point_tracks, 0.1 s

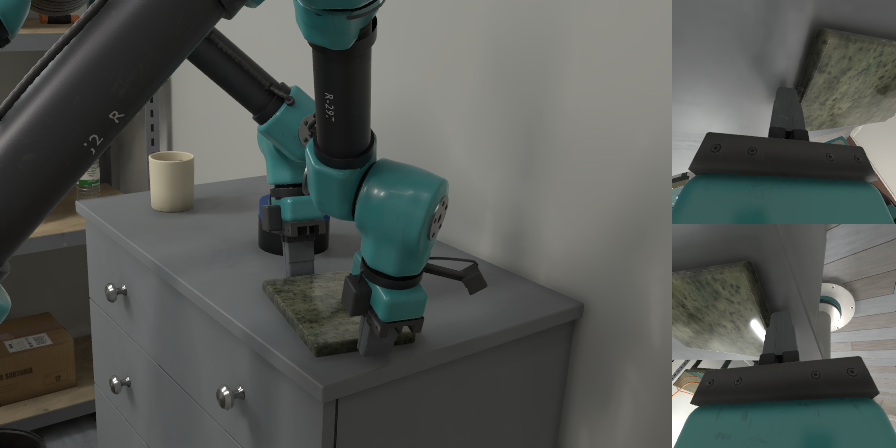R 47 139 957, -14 84 53, 35 54 -77, 0. L -52 63 1173, 6 99 9, 37 6 -93, 0. Camera 1299, 4 -95 -31
0: (392.7, 258.0, 0.894)
1: (371.7, 336.1, 0.965)
2: (378.3, 347.2, 0.949)
10: (293.1, 183.1, 1.163)
11: (301.0, 267.4, 1.164)
12: (296.4, 265.9, 1.182)

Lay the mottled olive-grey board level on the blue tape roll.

0: (389.5, 259.7, 0.902)
1: (368.6, 336.5, 0.974)
2: (375.1, 347.6, 0.958)
10: (295.1, 187.7, 1.156)
11: (303.2, 272.4, 1.157)
12: (298.5, 270.9, 1.175)
